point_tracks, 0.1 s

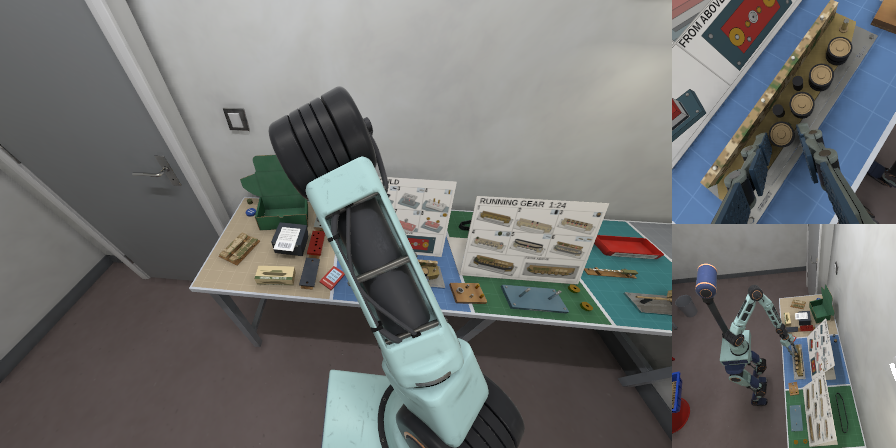R 182 159 793, 33 42 85, 68 52 -52, 35. Base. Head 6 46. Camera 747, 0 -70 -72
0: (381.1, 258.3, 0.691)
1: (380.2, 263.1, 0.807)
2: (392.6, 272.8, 0.779)
base: (0.000, 0.000, 0.000)
head: (0.099, 0.800)

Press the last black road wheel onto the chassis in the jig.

0: (381.3, 257.1, 0.687)
1: (379.6, 261.4, 0.806)
2: (393.8, 272.5, 0.773)
